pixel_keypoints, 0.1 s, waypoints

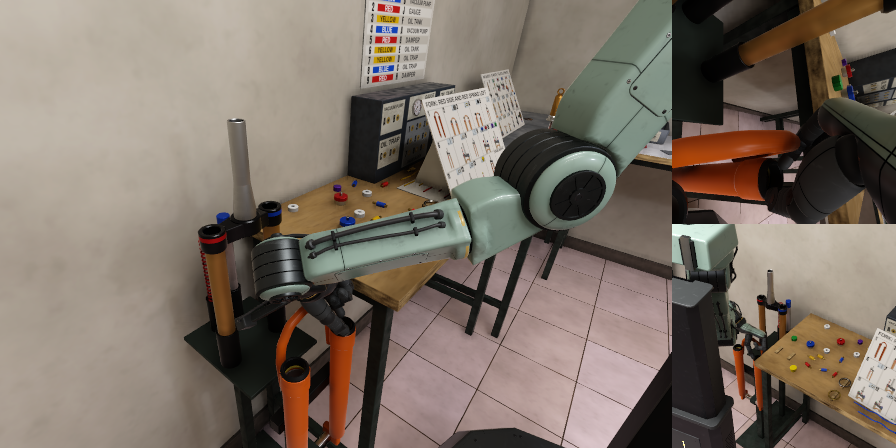R 8 178 677, 47 75 47, -11 -48 87, 13, tips 19 33 148, 20 79 150, 8 53 90, -13 48 80. Base. Camera 622, 3 -88 -48

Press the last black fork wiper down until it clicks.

R472574499504646504503632493t501507499i501495499m500499497r500500497 B500500500
